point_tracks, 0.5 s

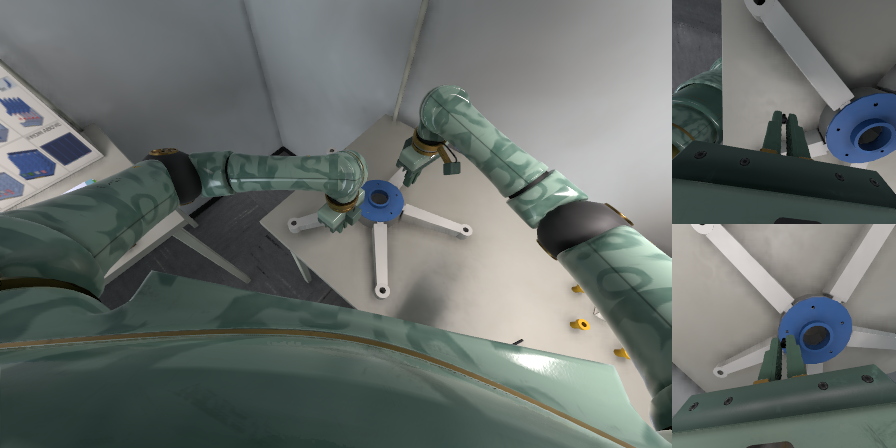R 199 -117 602, 0 46 89, -79 54 -28, 8. L 13 5 590, 1 46 89, 66 -67 34, 8. Base. Camera 618, 0 -46 -89
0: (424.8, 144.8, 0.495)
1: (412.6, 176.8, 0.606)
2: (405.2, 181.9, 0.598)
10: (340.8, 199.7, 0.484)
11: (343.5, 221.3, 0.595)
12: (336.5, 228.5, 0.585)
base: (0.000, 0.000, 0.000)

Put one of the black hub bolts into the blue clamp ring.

0: (421.0, 154.7, 0.518)
1: (408.9, 184.4, 0.628)
2: (403.8, 188.0, 0.622)
10: (340.9, 199.7, 0.484)
11: (342.6, 222.4, 0.594)
12: (337.7, 227.5, 0.587)
